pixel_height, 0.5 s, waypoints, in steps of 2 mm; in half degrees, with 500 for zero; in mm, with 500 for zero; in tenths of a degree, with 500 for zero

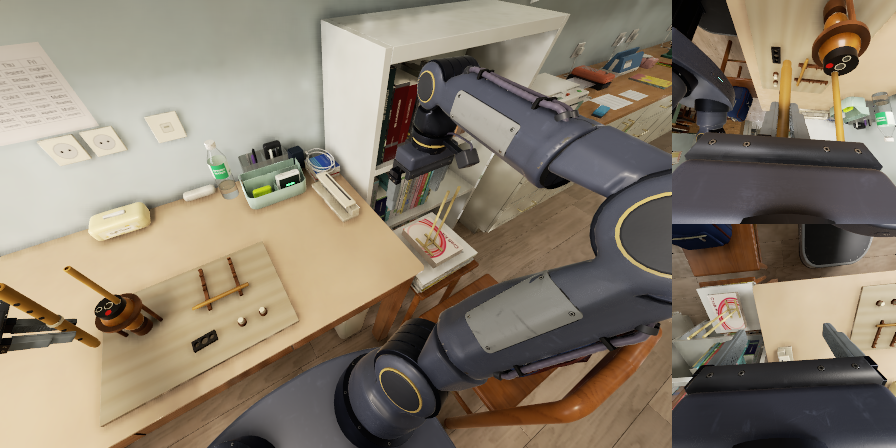R 169 377 413, 0 100 0, -87 0 -49, 110. L -489 476 156, 58 73 35, -51 0 86, 15. Base. Camera 1479, 0 76 65, 100 0 0

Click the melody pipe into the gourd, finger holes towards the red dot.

R412192551 L066291502505500491485 B500500500
